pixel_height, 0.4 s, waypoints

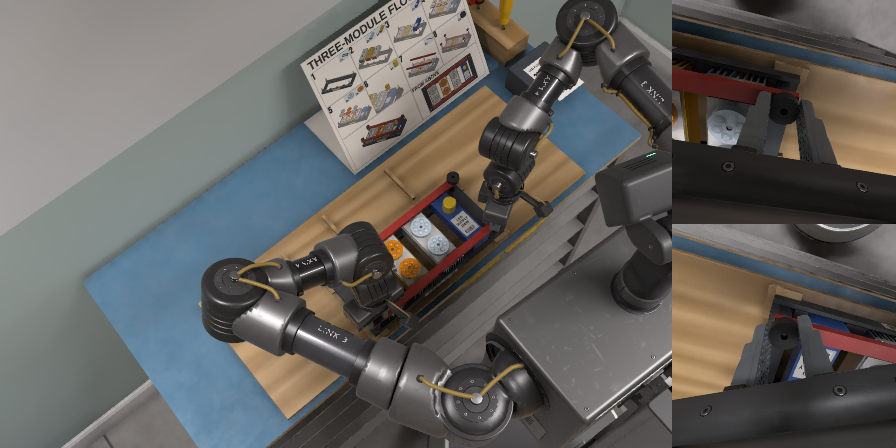R 215 1419 683, 1 100 0, -37 1 -93, 27. L -43 1419 476, 0 100 0, -78 0 -62, 26. Base. Camera 1499, -8 90 43, 100 9 0

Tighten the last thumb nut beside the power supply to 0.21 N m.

R496218080500493500515 L375316081500493500510 B500500500
